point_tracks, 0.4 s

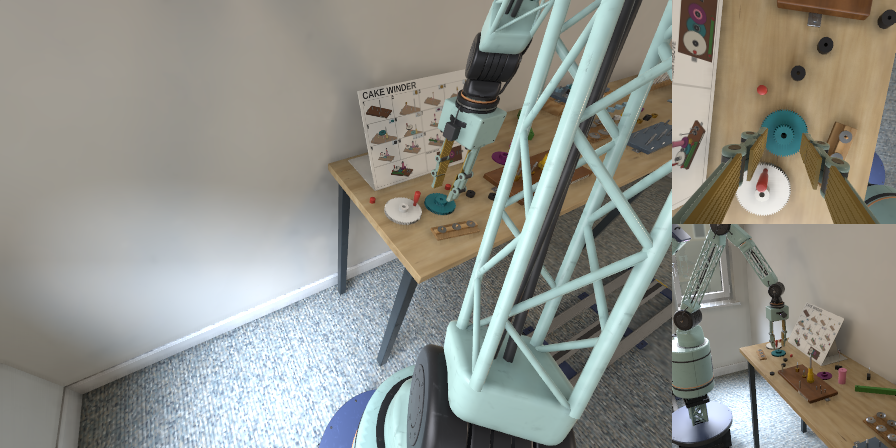R 321 -110 832, 0 68 73, 44 66 -61, 54. Base. Camera 608, 0 -68 -73
0: (458.1, 149.4, 0.745)
1: (436.8, 178.2, 0.855)
2: (454.2, 192.9, 0.810)
base: (0.000, 0.000, 0.000)

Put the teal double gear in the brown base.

0: (455.3, 157.2, 0.762)
1: (434.7, 184.4, 0.873)
2: (451.6, 199.1, 0.827)
